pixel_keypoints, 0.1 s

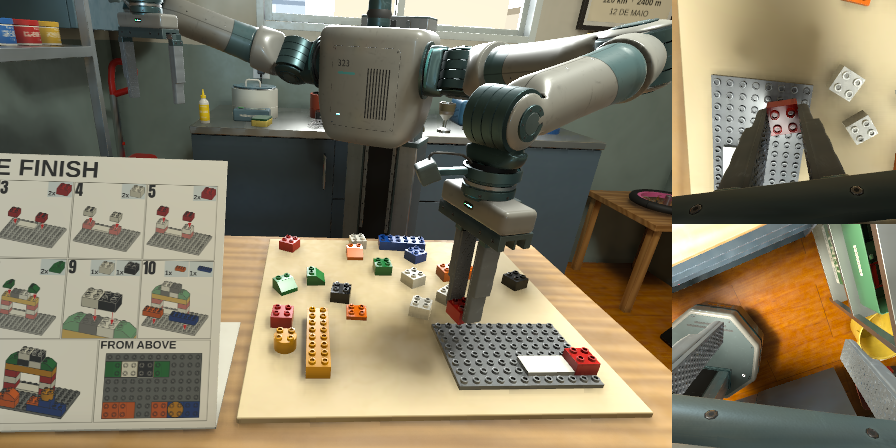R -408 -292 953, -5 92 39, -90 -22 39, 128. L 179 113 589, -5 92 40, -32 -40 86, 30. Base. Camera 399, 5 -92 -39

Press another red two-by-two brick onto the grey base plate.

R314221500 L679534441653642438668669449 B500500500
